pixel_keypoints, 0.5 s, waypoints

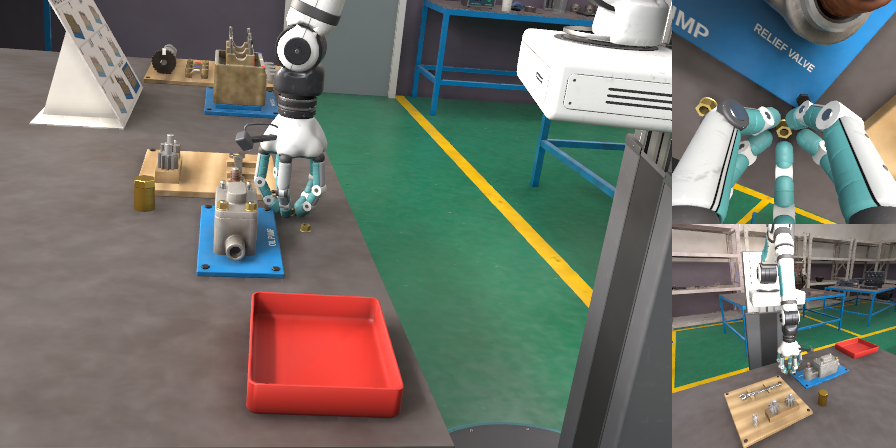R -75 -31 1279, -9 93 35, 20 -32 92, 24, tips 0 -19 146, 16 -6 145, 12 17 147, -12 16 147, -19 -6 146. Camera 441, 9 -93 -35

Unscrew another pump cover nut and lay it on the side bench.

R459347495450462494458449497t500500500i502500501m500500500r500500500l500500500
